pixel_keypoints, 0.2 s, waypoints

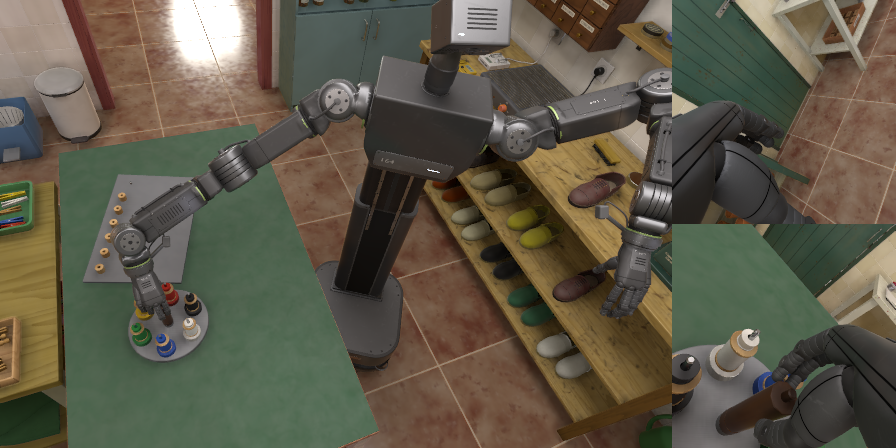R -441 206 1082, -12 60 79, 49 73 -47, 33, tips 13 16 104, 20 62 105, 5 62 105, -8 34 56, -18 33 50. L 547 136 881, -12 59 79, 18 -77 61, 81, tips 13 10 103, 18 -89 104, 3 -90 105, -11 -90 102, -24 -88 86. Base. Camera 1156, 12 -60 -79

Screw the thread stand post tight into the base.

R316585500324608499328631502t499503500i500497500m500496500r500500499l500500500 L803551500 B500500500
